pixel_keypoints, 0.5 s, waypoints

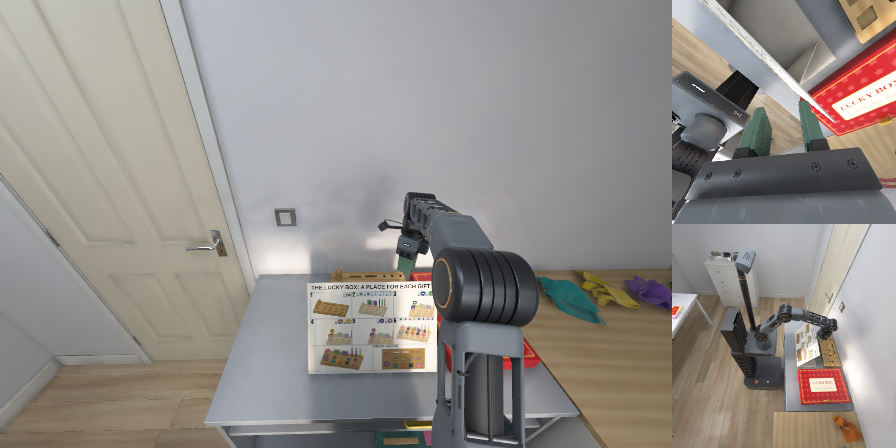R 214 124 677, -6 93 36, 57 -27 78, 36. Base. Camera 808, 0 -85 -53

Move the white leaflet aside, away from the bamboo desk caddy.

R541508610541567552539559565 B500500500
